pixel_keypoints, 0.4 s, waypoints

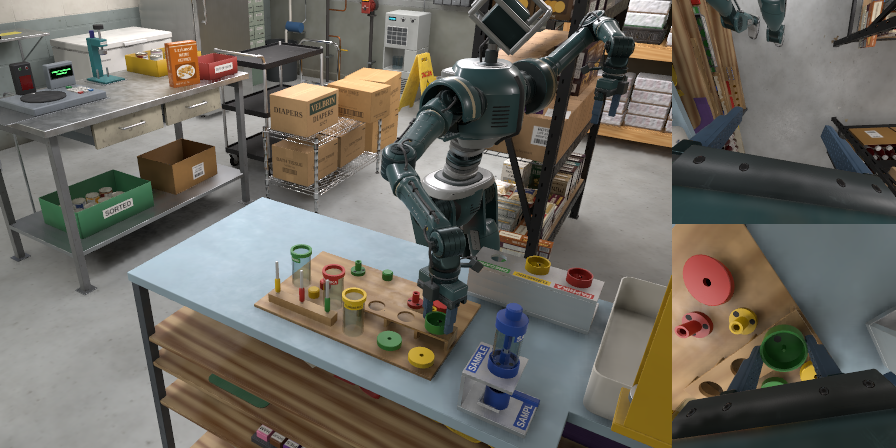R 236 223 1294, -2 88 47, 57 39 -72, 58. L 838 -338 1752, -1 88 47, 74 -30 60, 110. Base. Camera 861, 1 -88 -47

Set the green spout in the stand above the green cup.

R616530492600587490621609494 L774280500 B500500500
